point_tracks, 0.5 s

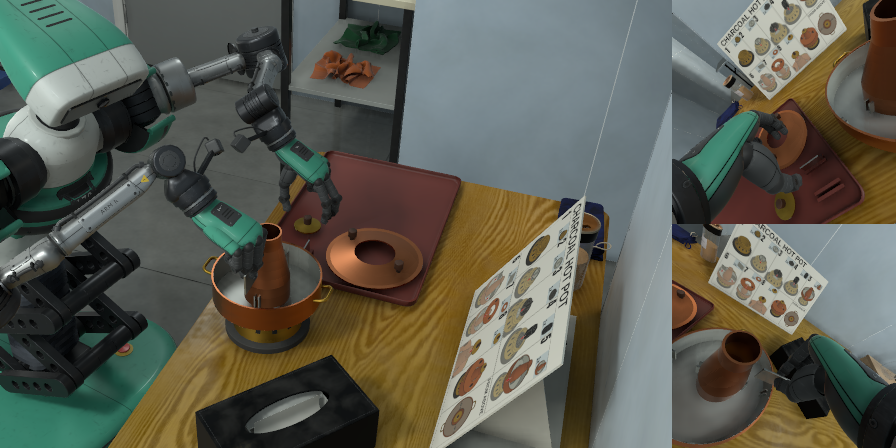R -139 77 1307, 8 82 57, 91 18 -38, 0, tips 15 38 124, 17 51 125, 6 45 62, -10 43 56, -22 42 50. L -56 -26 1546, -1 82 58, -92 -24 32, 66, tips 15 -6 124, 24 -87 125, 6 -88 125, -10 -40 66, -21 -40 59. Base. Camera 1017, 5 -81 -59
0: (237.5, 209.1, 1.239)
1: (243.0, 269.8, 1.311)
2: (253.8, 272.3, 1.304)
3: (0.015, 0.038, 0.124)
4: (0.017, 0.051, 0.125)
5: (0.006, 0.045, 0.062)
6: (-0.010, 0.043, 0.056)
7: (-0.022, 0.042, 0.050)
10: (305.2, 154.5, 1.477)
11: (285.2, 204.1, 1.560)
12: (326.5, 214.6, 1.533)
13: (0.015, -0.006, 0.124)
14: (0.024, -0.087, 0.125)
15: (0.006, -0.088, 0.125)
16: (-0.010, -0.040, 0.066)
17: (-0.021, -0.040, 0.059)
base: (0.000, 0.000, 0.000)

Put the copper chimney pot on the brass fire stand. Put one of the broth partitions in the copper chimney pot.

0: (239.3, 215.2, 1.249)
1: (244.8, 275.1, 1.321)
2: (255.6, 277.6, 1.313)
3: (0.018, 0.049, 0.121)
4: (0.019, 0.041, 0.121)
10: (304.8, 176.9, 1.513)
11: (284.8, 225.0, 1.594)
12: (326.7, 233.7, 1.572)
